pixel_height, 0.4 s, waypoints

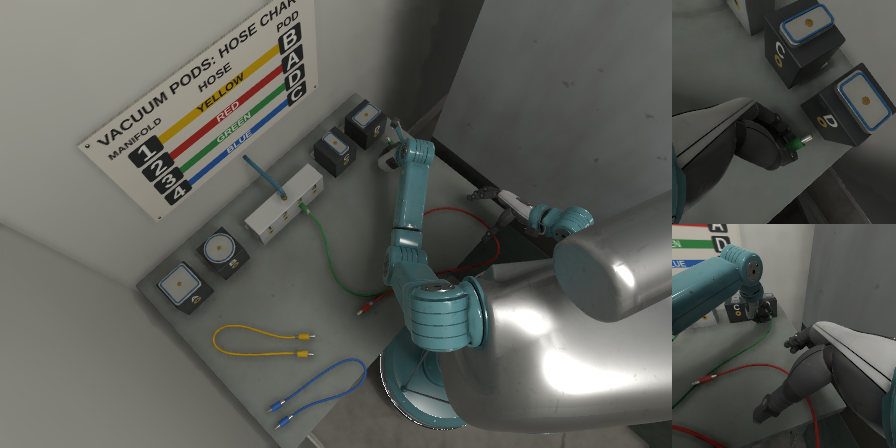R 373 1050 414, -62 77 -12, -18 1 98, 96, tips 15 -12 123, 21 106 124, 4 106 125. L 174 1124 659, 25 59 77, 62 -71 35, 9, tips 14 -34 124, 25 -58 126, 6 -58 125. Base. Camera 1181, 0 94 35, 100 -1 0

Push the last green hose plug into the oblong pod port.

R478216131500501501500 L389146051500500500491t502486495i498508497m500506498 B500500500
